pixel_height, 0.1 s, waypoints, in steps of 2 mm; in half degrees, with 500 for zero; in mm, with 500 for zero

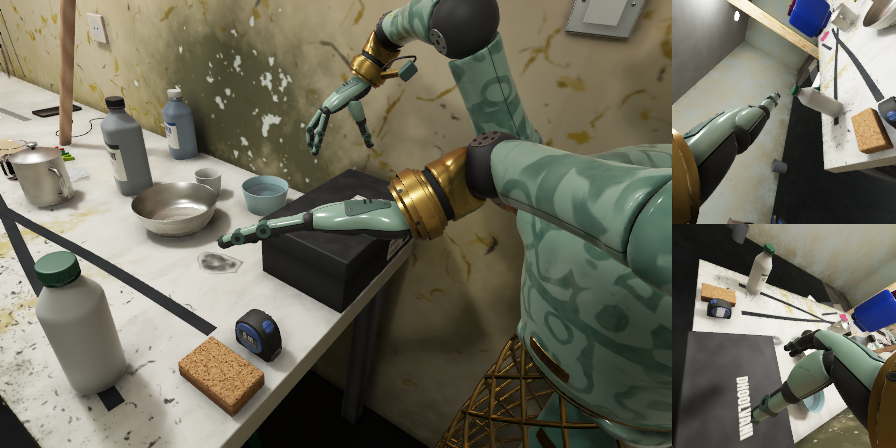R 29 240 635, 14 99 -6, -98 13 -18, 81, tips 13 -10 103, 18 89 104, 3 90 105. L -7 249 274, -35 91 -24, 94 33 -9, 24, tips 47 -87 62, 22 -118 84, 3 -129 85. Camera 1235, 4 54 84, 100 -7 0

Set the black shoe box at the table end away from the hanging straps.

R338149491497513489500 L324282480477530523501t500500500i500498497m500500500
